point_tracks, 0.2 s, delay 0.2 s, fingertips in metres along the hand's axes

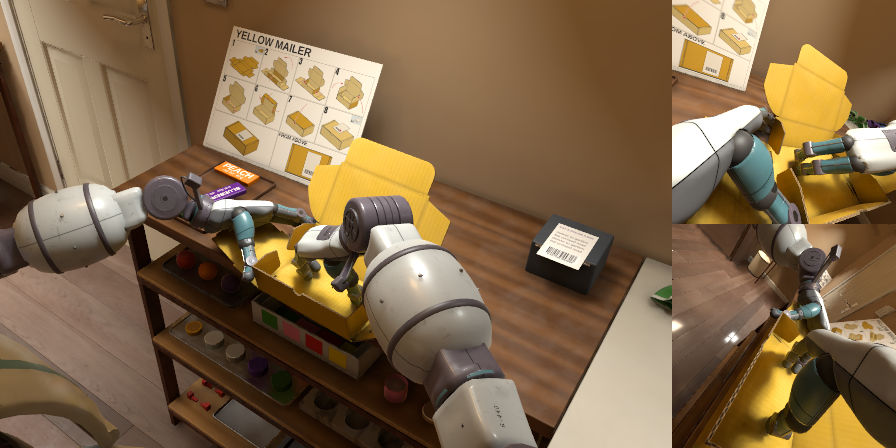R -8 107 1138, 15 63 76, -77 -40 49, 86, tips 21 5 153, 30 111 155, 6 111 154. L -91 62 1186, 64 75 -16, -62 38 -68, 119, tips 19 36 138, 30 -154 136, 6 -149 142. Base. Camera 1624, 1 -81 -59
0: (319.3, 241.6, 1.047)
1: (353.9, 295.6, 1.112)
2: (308.6, 269.2, 1.164)
3 thumb: (0.021, 0.005, 0.153)
4 index: (0.030, 0.111, 0.155)
5 middle: (0.006, 0.111, 0.154)
10: (247.4, 208.1, 1.205)
11: (260.7, 271.8, 1.138)
12: (310.6, 240.9, 1.233)
13 thumb: (0.019, 0.036, 0.138)
14 index: (0.030, -0.154, 0.136)
15 middle: (0.006, -0.149, 0.142)
base: (0.000, 0.000, 0.000)

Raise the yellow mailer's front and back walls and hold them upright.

0: (320.7, 248.0, 1.054)
1: (354.4, 302.2, 1.118)
2: (308.9, 274.3, 1.171)
3 thumb: (0.033, 0.004, 0.153)
4 index: (0.030, 0.114, 0.155)
10: (245.7, 209.2, 1.196)
11: (259.4, 273.2, 1.129)
12: (309.4, 242.4, 1.225)
13 thumb: (0.021, 0.035, 0.138)
14 index: (0.029, -0.156, 0.133)
15 middle: (0.006, -0.138, 0.150)
